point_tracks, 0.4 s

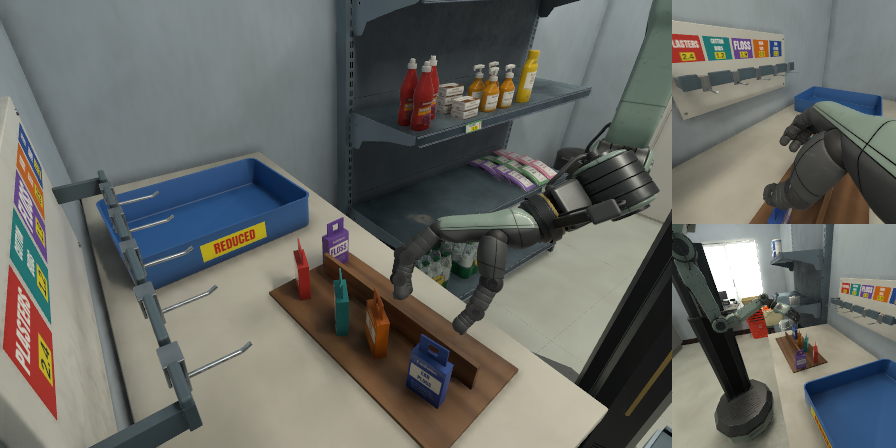R 127 105 496, -44 90 5, -82 -43 37, 65, tips 19 14 148, 27 98 150, 5 98 150, -16 99 146. Camera 552, -1 -84 -54
0: (472.5, 220.6, 0.490)
1: (461.5, 319.0, 0.480)
2: (402.0, 286.3, 0.512)
3: (0.019, 0.014, 0.148)
4: (0.027, 0.098, 0.150)
5: (0.005, 0.098, 0.150)
6: (-0.016, 0.099, 0.146)

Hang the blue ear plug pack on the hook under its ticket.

0: (486.3, 240.9, 0.533)
1: (476.0, 332.3, 0.504)
2: (420.9, 301.2, 0.552)
3: (0.020, 0.014, 0.148)
5: (0.005, 0.098, 0.149)
